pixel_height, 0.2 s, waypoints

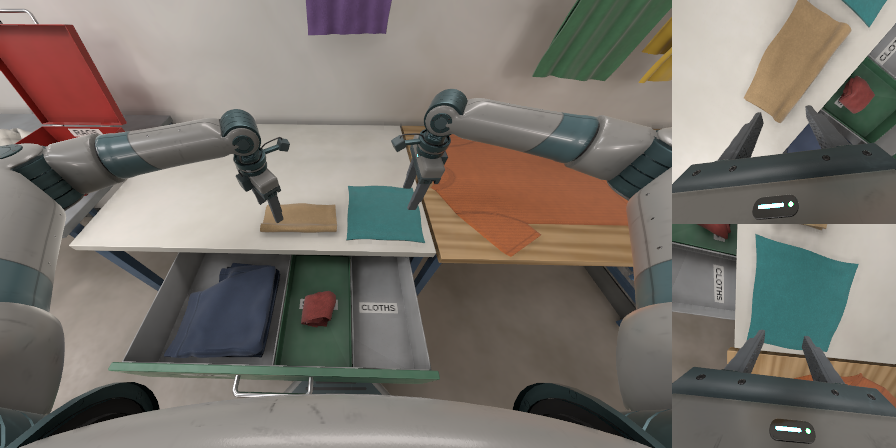R 221 484 491, -1 99 10, 0 -10 99, 70. L -197 508 459, -1 99 10, 67 8 -74, 80. Base. Head 0 51. Camera 793, 0 79 62, 100 0 0

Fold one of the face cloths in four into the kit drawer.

R422190312499500499500 L273206283498485498500 B500500500
